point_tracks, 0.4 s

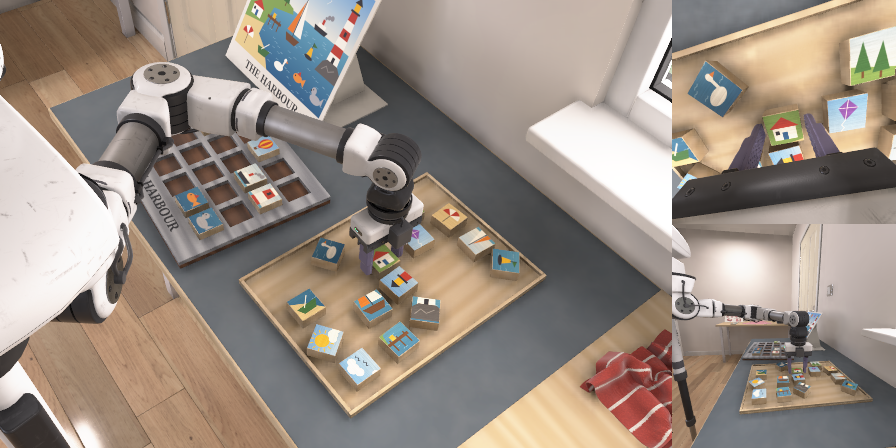R 77 56 1201, -3 65 76, 81 -43 40, 55. Base. Camera 982, 3 -64 -76
0: (386.9, 208.9, 1.109)
1: (363.0, 266.8, 1.186)
2: (398.3, 246.6, 1.216)
base: (0.000, 0.000, 0.000)

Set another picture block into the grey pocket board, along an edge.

0: (386.8, 208.9, 1.109)
1: (368.0, 263.9, 1.190)
2: (393.4, 249.3, 1.211)
